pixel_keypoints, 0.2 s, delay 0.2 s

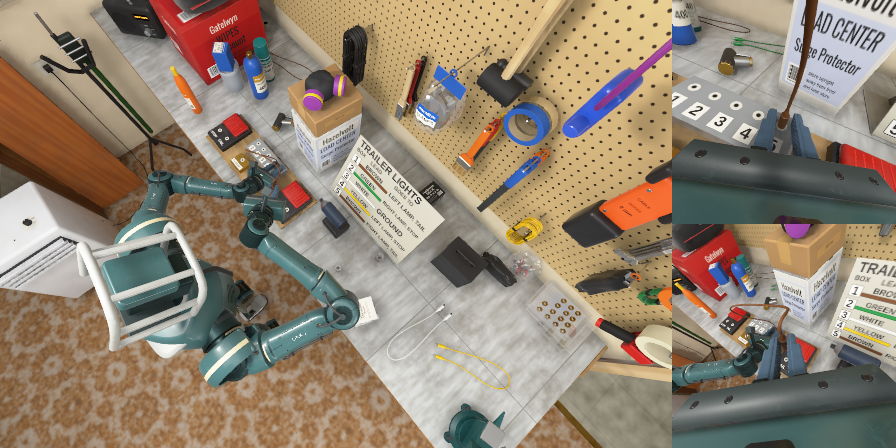R -192 -105 998, 8 -62 78, 99 12 -1, 10. L -240 -236 1343, 51 -58 63, 82 54 -17, 22. Base. Camera 1274, 0 -32 -95

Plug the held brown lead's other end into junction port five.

R428486508436451508442452507 L414436453439421457431411456
